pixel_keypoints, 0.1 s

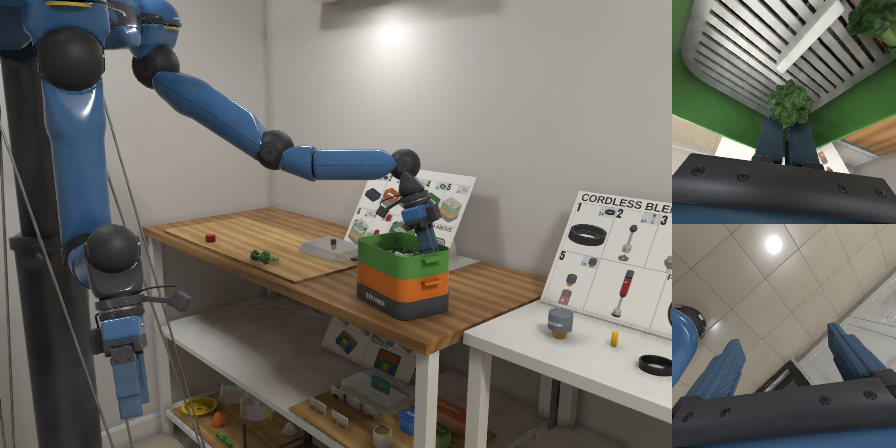R -289 256 874, 17 98 -8, 21 -12 -97, 94. L 228 73 1440, 30 95 5, 50 -20 84, 10. Base. Camera 530, 0 -97 -22

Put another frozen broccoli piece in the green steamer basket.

R288640500 L580479502596549499593552505 B500500500
